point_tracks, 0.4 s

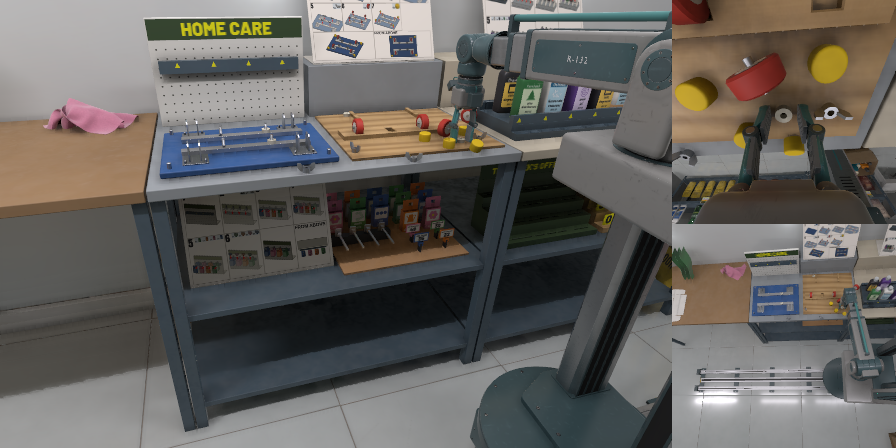R 346 -241 1220, -1 88 48, 97 -11 23, 34. Base. Camera 1202, 1 -87 -49
0: (467.2, 91.2, 1.162)
1: (451.5, 136.3, 1.214)
2: (469.3, 134.9, 1.226)
base: (0.000, 0.000, 0.000)

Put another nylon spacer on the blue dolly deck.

0: (467.6, 91.2, 1.161)
1: (457.1, 135.8, 1.218)
2: (463.8, 135.3, 1.222)
